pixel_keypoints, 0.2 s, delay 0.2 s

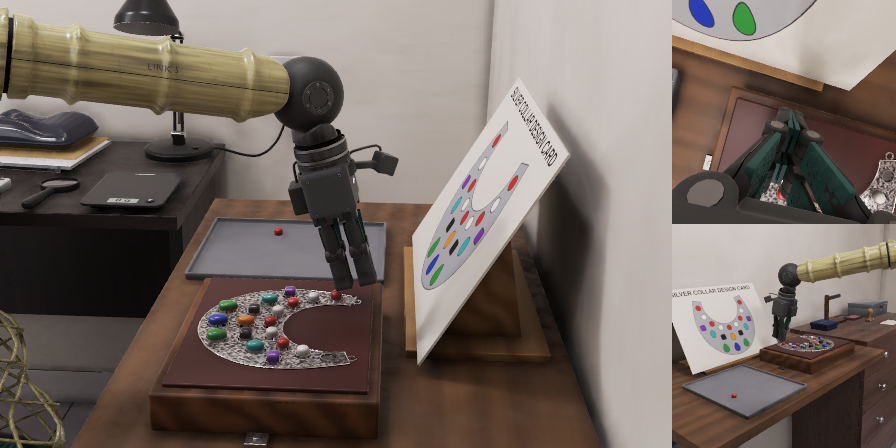R 22 61 1121, 24 91 32, -6 35 -94, 0. Base. Camera 1380, 1 -94 -35

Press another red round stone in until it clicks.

R493450503
